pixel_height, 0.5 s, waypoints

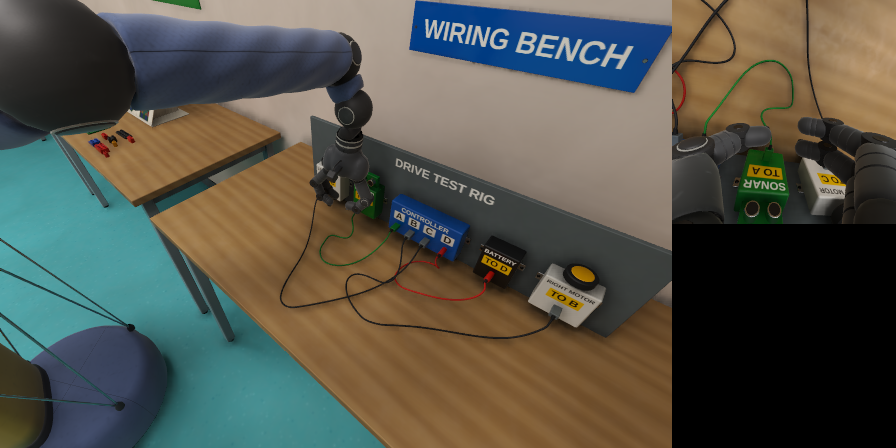R 5 518 644, -10 99 7, -86 -12 49, 29, tips 0 -26 158, 15 25 160, -15 25 160. Base. Camera 648, -1 67 74, 100 1 0

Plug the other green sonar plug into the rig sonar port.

done
